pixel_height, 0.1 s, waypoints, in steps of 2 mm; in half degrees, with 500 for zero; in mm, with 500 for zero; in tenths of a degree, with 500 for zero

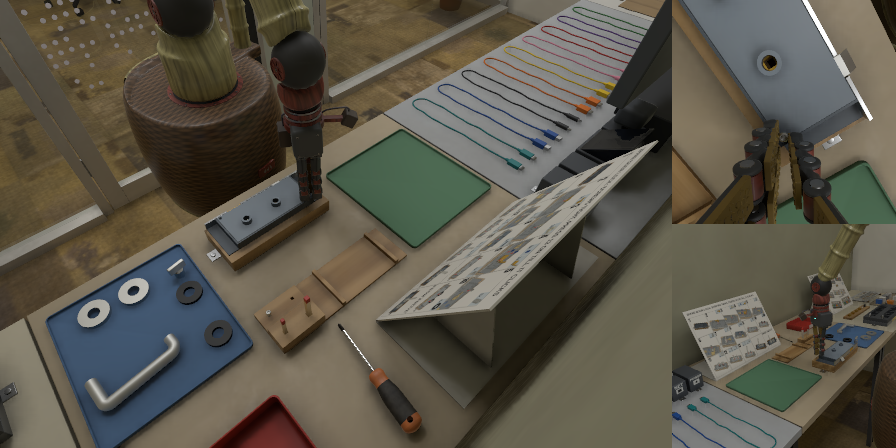R -61 591 575, 0 100 0, -19 0 98, 7. Base. Camera 1479, -1 77 63, 100 1 0

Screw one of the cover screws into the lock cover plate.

R309189444500559500493 B501500500
